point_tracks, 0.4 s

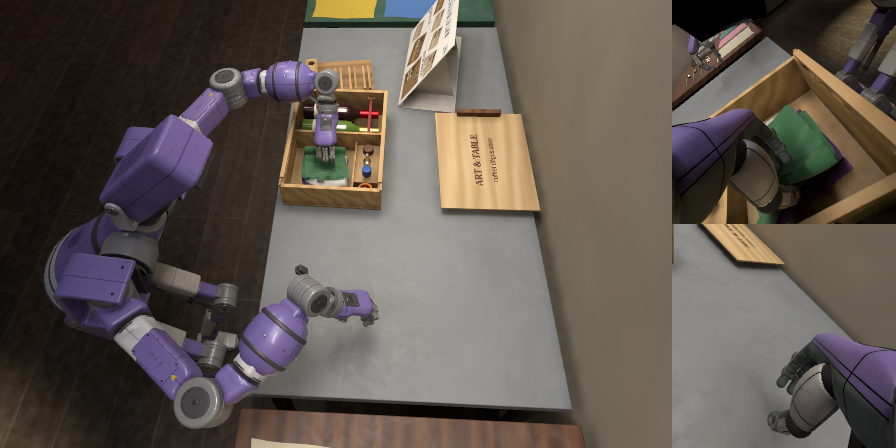R 42 220 1199, 1 57 82, 96 -23 15, 30, tips 15 24 124, 21 69 126, 4 69 125, -13 69 122. L -37 -219 1541, 4 50 86, 6 -86 50, 28, tips 15 -25 124, 21 -68 125, 4 -68 125, -13 -68 122. Base. Camera 1202, -4 -56 -83
0: (353.5, 291.9, 1.100)
1: (342.4, 317.2, 1.195)
2: (362.2, 311.8, 1.203)
3: (0.015, 0.024, 0.124)
4: (0.021, 0.069, 0.126)
5: (0.004, 0.069, 0.125)
6: (-0.013, 0.069, 0.122)
10: (320.2, 126.2, 1.438)
11: (323.5, 146.1, 1.553)
12: (322.3, 158.3, 1.529)
13: (0.015, -0.025, 0.124)
14: (0.021, -0.068, 0.125)
15: (0.004, -0.068, 0.125)
16: (-0.013, -0.068, 0.122)
base: (0.000, 0.000, 0.000)

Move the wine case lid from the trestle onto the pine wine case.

0: (353.5, 291.9, 1.100)
1: (342.3, 317.2, 1.195)
2: (362.3, 311.8, 1.203)
4: (0.021, 0.070, 0.126)
10: (320.0, 124.8, 1.434)
11: (323.5, 143.6, 1.552)
12: (322.2, 157.1, 1.527)
13: (0.015, -0.023, 0.124)
14: (0.021, -0.071, 0.125)
15: (0.004, -0.070, 0.125)
16: (-0.013, -0.071, 0.122)
